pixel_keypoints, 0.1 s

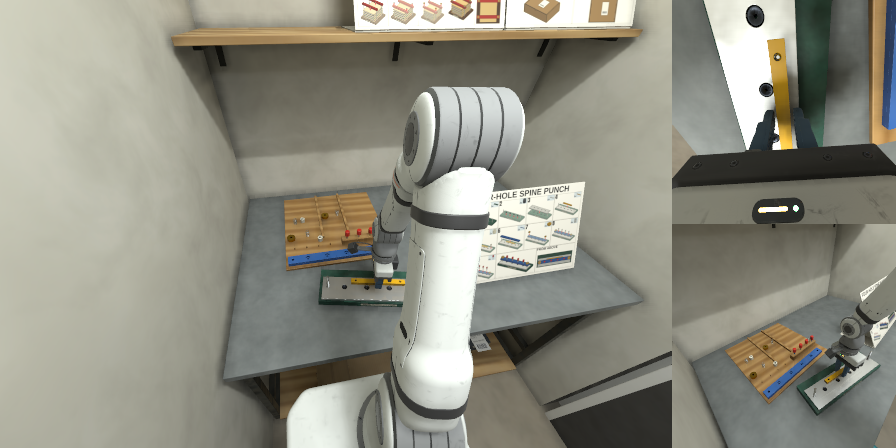R 133 180 767, 0 74 67, 3 -67 74, 23. Base. Camera 692, 0 -74 -67

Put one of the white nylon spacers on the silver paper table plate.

R545543495541592490540571500 B500500500
